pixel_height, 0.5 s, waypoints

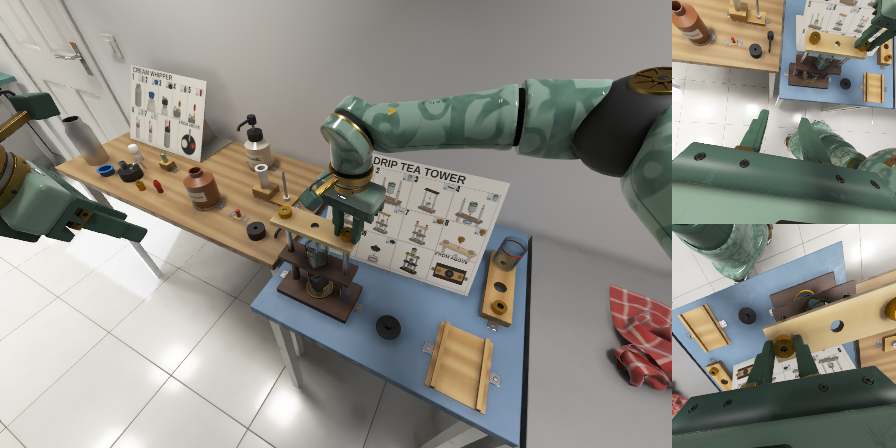R 22 401 370, -1 100 0, -84 -1 55, 27. L -286 275 268, 29 87 40, 82 -1 -57, 42. Base. Head -4 45. Camera 663, 0 71 70, 100 0 0

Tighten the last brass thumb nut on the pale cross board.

R347232263500627500495 L123224388 B500500500 E501500
